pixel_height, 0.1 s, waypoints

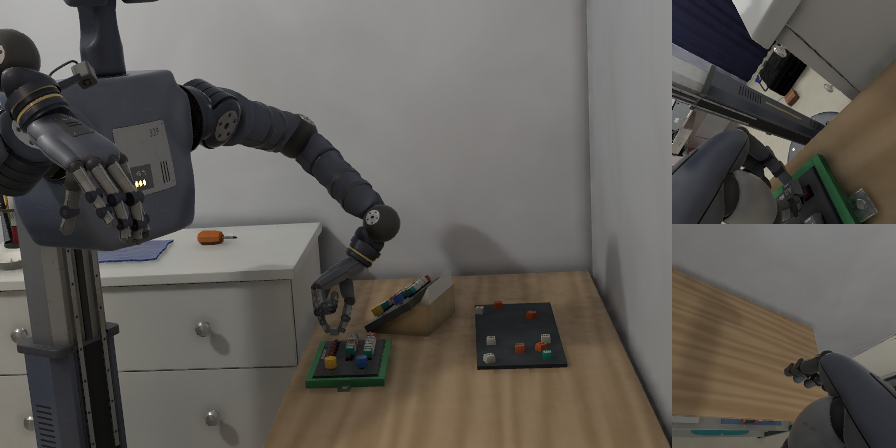R -286 233 1178, 0 100 0, 85 0 -52, 96, tips 15 -12 123, 21 106 124, 4 106 125, -13 107 122, -28 104 102. L -49 619 1966, -2 97 -26, 100 -1 -9, 4, tips 15 -33 125, 16 -61 125, 7 -43 70, -10 -40 62, -21 -40 57. Base. Camera 675, -2 21 98, 100 7 0

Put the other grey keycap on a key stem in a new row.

R102226442 L334325057500500500496t500496499i500504499m500500500r500500500l500500500 B500500500
